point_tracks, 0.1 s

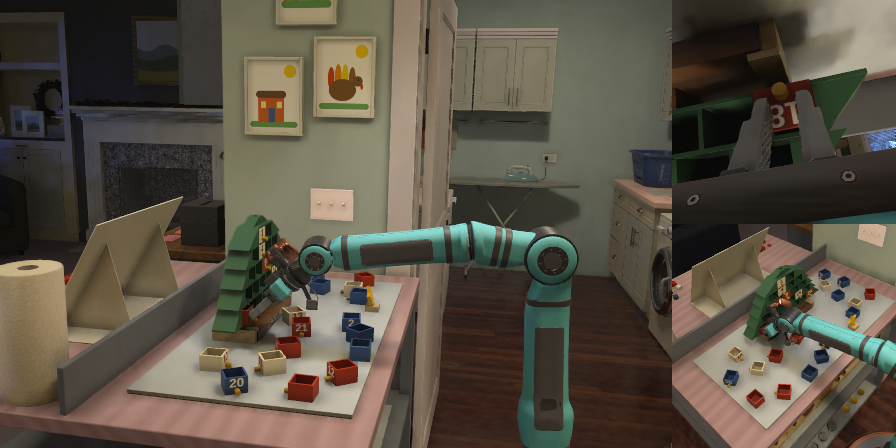R -203 224 1661, -70 66 27, -20 18 -96, 21. Base. Camera 638, 2 -98 -19
0: (287.6, 281.2, 1.628)
1: (258.0, 308.5, 1.681)
2: (252.9, 313.5, 1.641)
base: (0.000, 0.000, 0.000)

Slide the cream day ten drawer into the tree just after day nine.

0: (282.6, 281.0, 1.631)
1: (253.2, 308.2, 1.684)
2: (248.0, 313.2, 1.645)
